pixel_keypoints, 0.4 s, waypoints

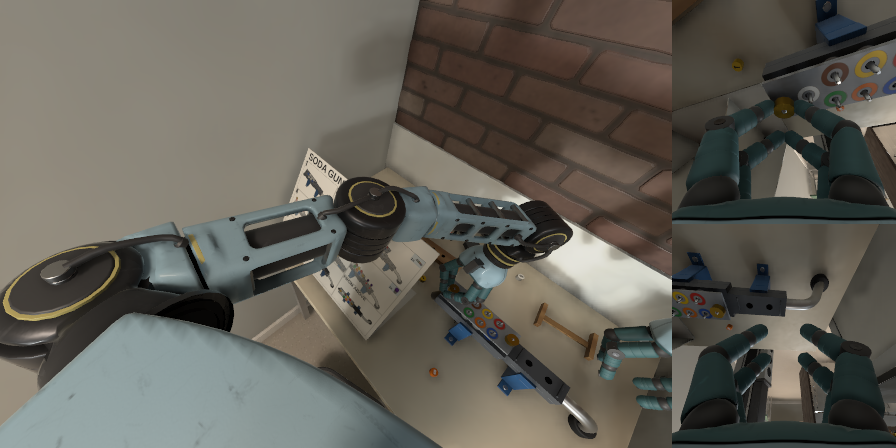R 457 241 373, -25 76 61, 69 58 -44, 33, tips 19 -24 131, 19 25 131, -19 24 131, -19 -24 131. L 264 150 545, -32 66 68, 32 75 -57, 16, tips 19 16 130, 19 -16 131, -19 -6 127, -19 8 127. Base. Camera 1497, 0 -61 -80

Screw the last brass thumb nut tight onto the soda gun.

R870675500768706500808748500t500500500i500500500m500500500r500500500 L652554498615601509609588495t500492497i500513495m500503499r500497499 B500500500
